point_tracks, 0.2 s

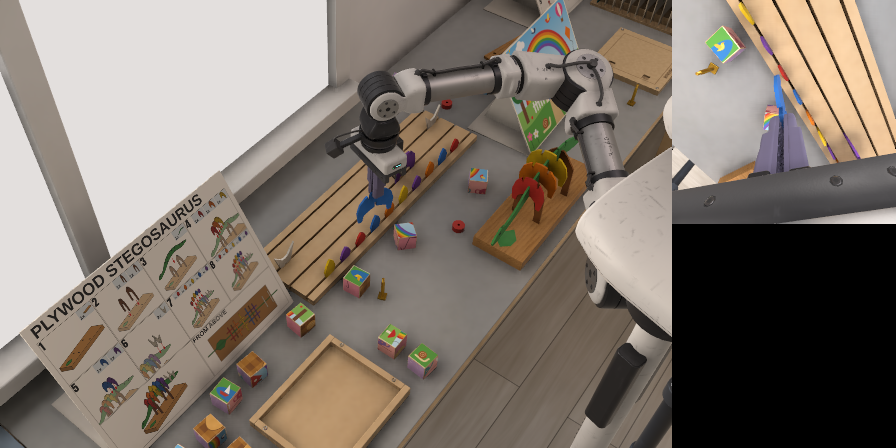R 75 -65 1480, 0 66 75, -54 -63 55, 3. Base. Camera 1232, -1 -66 -75
0: (377.6, 141.0, 1.390)
1: (378.7, 192.0, 1.473)
2: (371.7, 184.6, 1.486)
base: (0.000, 0.000, 0.000)

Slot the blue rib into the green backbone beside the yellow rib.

0: (407.9, 125.3, 1.384)
1: (406.5, 177.2, 1.469)
2: (401.8, 170.1, 1.481)
